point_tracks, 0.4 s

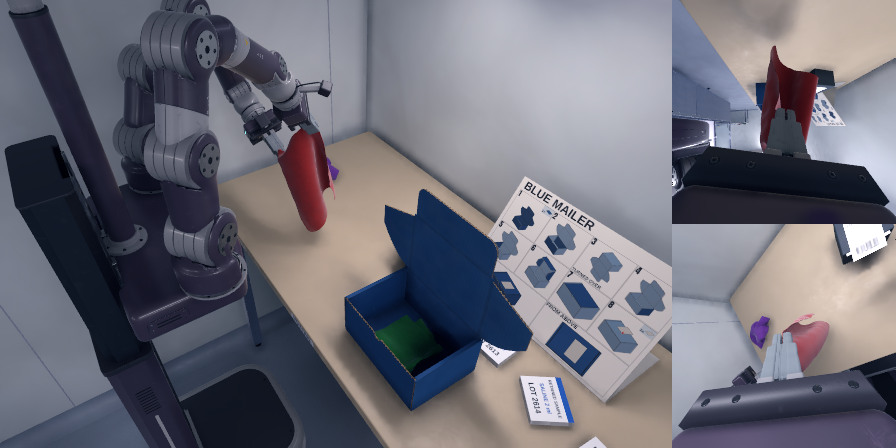R -57 -230 1156, 35 33 88, 15 91 -40, 2. L -145 -187 1323, 57 81 -11, 81 -54 23, 2. Base. Camera 951, -3 -75 -66
0: (289.0, 98.2, 1.051)
1: (310.3, 122.3, 1.161)
2: (311.5, 129.9, 1.152)
10: (257.1, 119.4, 1.337)
11: (284.9, 152.3, 1.326)
12: (278.2, 156.3, 1.321)
base: (0.000, 0.000, 0.000)

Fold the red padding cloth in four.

0: (293.4, 102.3, 1.051)
1: (314.0, 127.2, 1.160)
2: (313.6, 134.6, 1.153)
10: (251.8, 113.4, 1.313)
11: (285.2, 143.9, 1.326)
12: (279.9, 148.7, 1.323)
